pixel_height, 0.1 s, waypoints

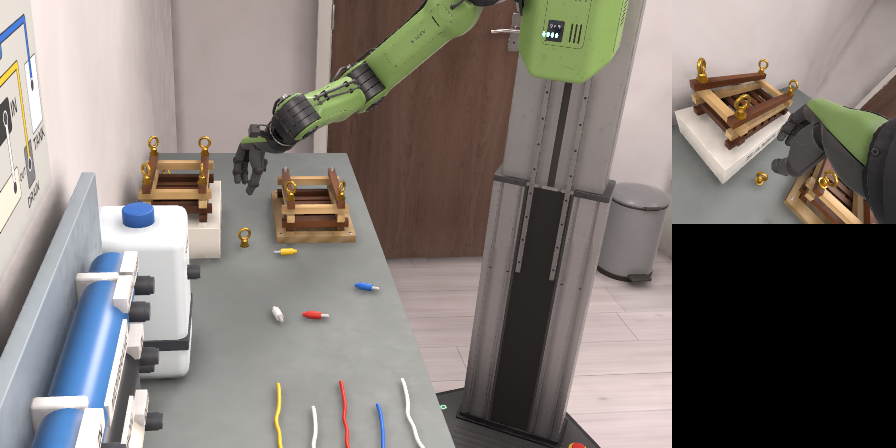R -156 638 1503, -23 97 1, -46 -12 88, 30, tips 15 24 125, 23 69 126, 6 69 125, -10 40 66. Base. Camera 784, 2 43 90, 100 -5 0

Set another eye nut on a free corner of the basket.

R244201103502513486501t500500500i500500500m499501500r500500500 B500500500
